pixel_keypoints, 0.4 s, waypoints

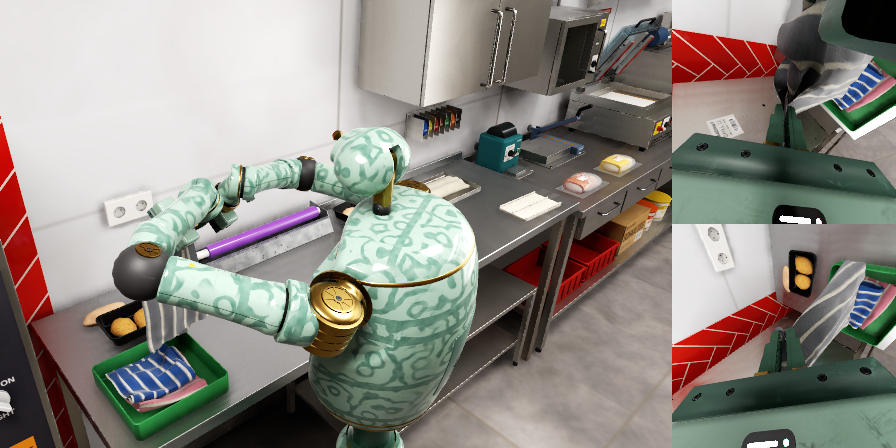R -351 3 1365, -68 46 57, 57 82 2, 8. L -418 45 1276, -67 45 59, 57 82 1, 4. Base. Camera 1105, 3 -88 -48

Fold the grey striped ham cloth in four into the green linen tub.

R368464495340493498345504497 L323489498304533502297517503 B500500500
